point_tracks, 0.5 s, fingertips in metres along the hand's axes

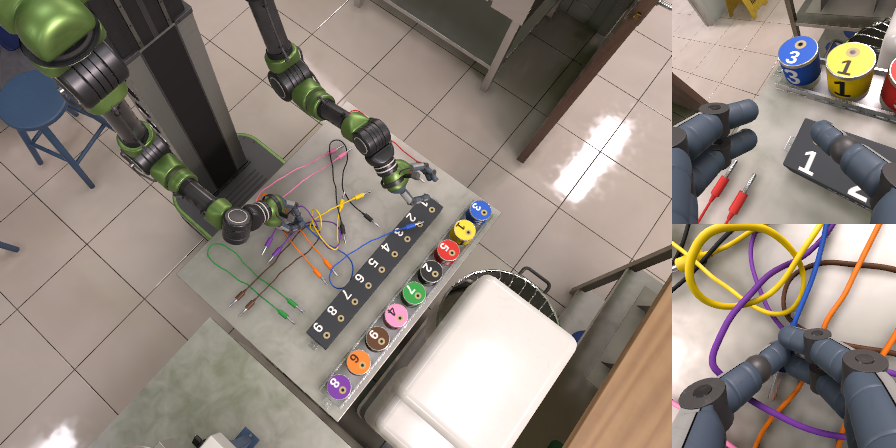R -113 -12 1423, 55 22 81, -31 95 -5, 0, tips 0 -5 147, 12 5 148, -12 7 147. L 254 -102 1327, 82 21 54, -26 97 1, 36, tips 0 27 146, 12 -26 147, -12 -26 147. Base. Camera 1369, 1 -33 -94
0: (270.5, 209.0, 1.326)
1: (298.1, 215.6, 1.423)
2: (296.0, 222.0, 1.422)
3 thumb: (0.000, -0.005, 0.147)
4 index: (0.012, 0.005, 0.148)
5 middle: (-0.012, 0.007, 0.147)
10: (394.1, 174.7, 1.263)
11: (424.1, 196.0, 1.327)
12: (429.4, 176.3, 1.327)
13 thumb: (0.000, 0.027, 0.146)
14 index: (0.012, -0.026, 0.147)
15 middle: (-0.012, -0.026, 0.147)
base: (0.000, 0.000, 0.000)

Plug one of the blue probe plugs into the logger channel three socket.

0: (270.6, 209.1, 1.326)
1: (298.1, 215.7, 1.424)
2: (296.0, 222.1, 1.423)
3 thumb: (0.000, 0.005, 0.143)
4 index: (0.012, 0.000, 0.144)
5 middle: (-0.012, 0.001, 0.145)
10: (394.2, 174.7, 1.263)
11: (424.2, 196.1, 1.327)
12: (429.5, 176.3, 1.327)
13 thumb: (0.000, 0.028, 0.146)
